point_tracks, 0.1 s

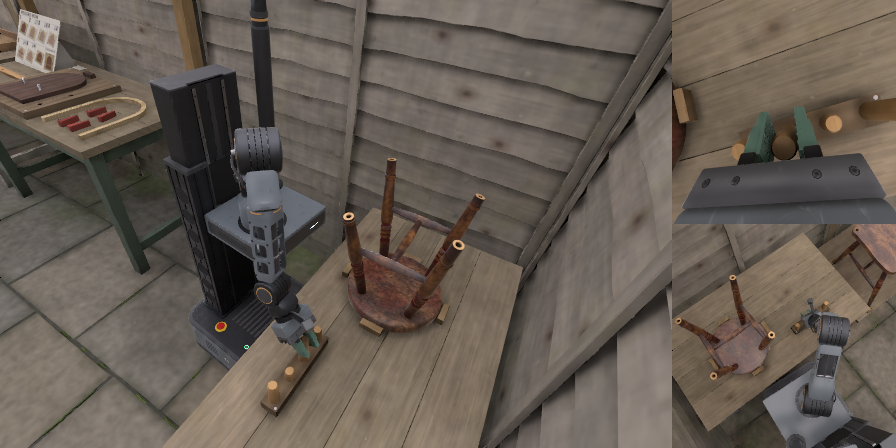R -74 322 911, 45 87 22, -63 48 -61, 25. Base. Camera 944, 6 -76 -65
0: (284.9, 308.7, 0.884)
1: (312.6, 340.1, 0.924)
2: (300.9, 352.1, 0.897)
base: (0.000, 0.000, 0.000)

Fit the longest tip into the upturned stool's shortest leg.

0: (284.8, 307.7, 0.882)
1: (309.5, 342.5, 0.914)
2: (304.1, 347.9, 0.902)
